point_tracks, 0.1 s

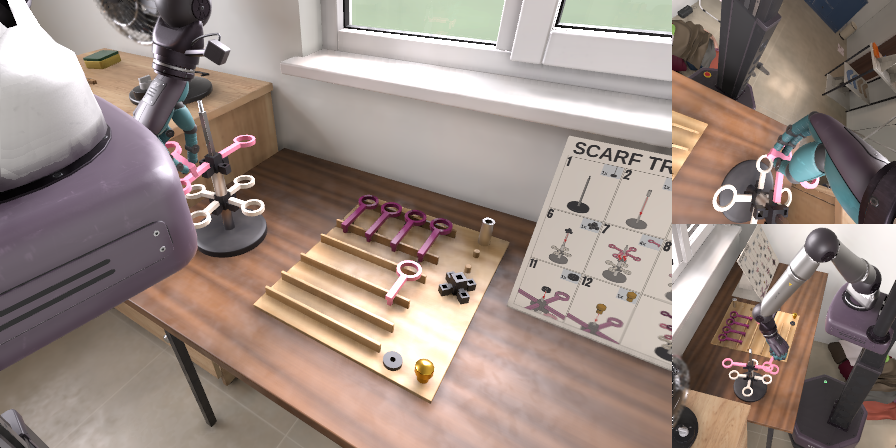R -252 -104 679, 15 66 74, -68 61 -40, 7, tips 15 34 124, 24 56 126, 7 57 125, -10 42 56, -22 42 51. Base. Camera 563, -3 -79 -61
0: (148.5, 96.9, 0.590)
1: (190.6, 156.1, 0.684)
2: (177.0, 165.1, 0.673)
3: (0.015, 0.034, 0.124)
4: (0.024, 0.056, 0.126)
5: (0.007, 0.057, 0.125)
6: (-0.010, 0.042, 0.056)
7: (-0.022, 0.042, 0.051)
base: (0.000, 0.000, 0.000)

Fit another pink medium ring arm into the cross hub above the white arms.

0: (144.0, 76.1, 0.643)
1: (176.2, 137.6, 0.733)
2: (167.6, 143.4, 0.722)
3: (0.016, 0.048, 0.119)
4: (0.023, 0.050, 0.123)
5: (0.006, 0.051, 0.122)
6: (-0.011, 0.042, 0.057)
7: (-0.022, 0.042, 0.052)
